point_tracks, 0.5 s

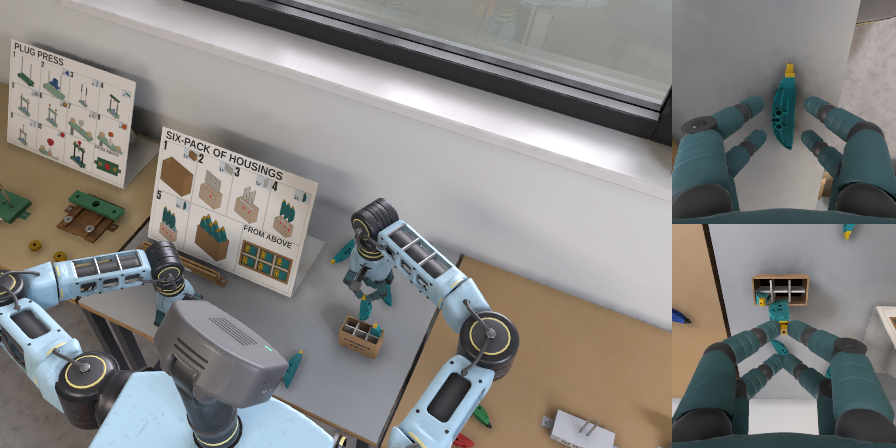R 68 137 1330, -2 65 76, -91 -33 26, 3, tips 19 -10 130, 19 10 131, -19 4 131, -19 -7 131. L -356 220 1455, -3 64 77, -44 68 -58, 35, tips 19 26 131, 19 -25 131, -19 -25 131, -19 25 131. Base. Camera 1290, 2 -64 -77
0: (370.7, 253.1, 1.238)
1: (372.3, 289.7, 1.327)
2: (362.0, 285.8, 1.333)
3: (0.019, -0.010, 0.130)
4: (0.019, 0.010, 0.131)
5: (-0.019, 0.004, 0.131)
6: (-0.019, -0.007, 0.131)
10: (171.7, 289.1, 1.363)
11: (173.7, 327.4, 1.439)
12: (187.6, 309.2, 1.471)
13: (0.019, 0.026, 0.131)
14: (0.019, -0.025, 0.131)
15: (-0.019, -0.025, 0.131)
16: (-0.019, 0.025, 0.131)
base: (0.000, 0.000, 0.000)

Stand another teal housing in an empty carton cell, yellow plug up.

0: (369.2, 271.2, 1.283)
1: (370.1, 305.0, 1.373)
2: (361.6, 301.7, 1.378)
3: (0.019, -0.002, 0.128)
4: (0.019, -0.002, 0.126)
5: (-0.019, -0.007, 0.124)
6: (-0.019, 0.005, 0.125)
10: (172.2, 291.7, 1.371)
11: (176.6, 326.8, 1.452)
12: (185.9, 314.7, 1.474)
13: (0.019, 0.015, 0.131)
14: (0.019, -0.016, 0.131)
15: (-0.019, -0.016, 0.131)
16: (-0.019, 0.016, 0.131)
